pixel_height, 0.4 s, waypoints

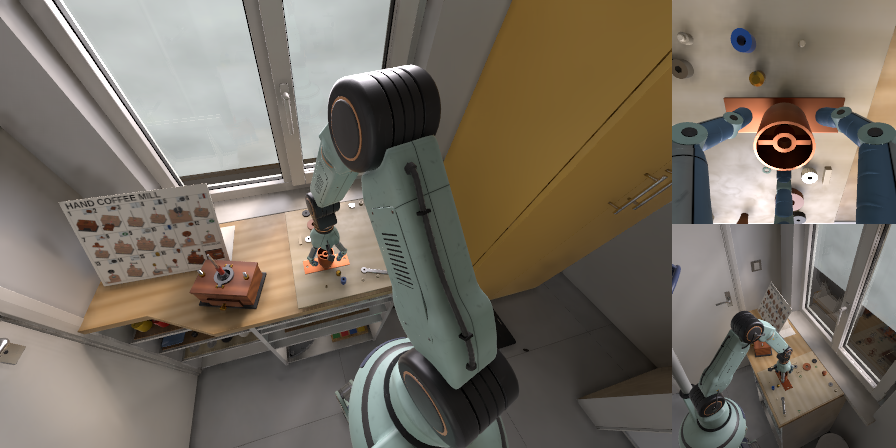R -36 668 428, 0 100 -1, -96 1 27, 76, tips 0 -46 147, 40 23 146, -40 23 146. Base. Camera 733, 0 76 65, 100 0 0

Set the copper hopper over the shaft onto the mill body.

R325254065500500500491t500505500i496498500m504498500 B500500500
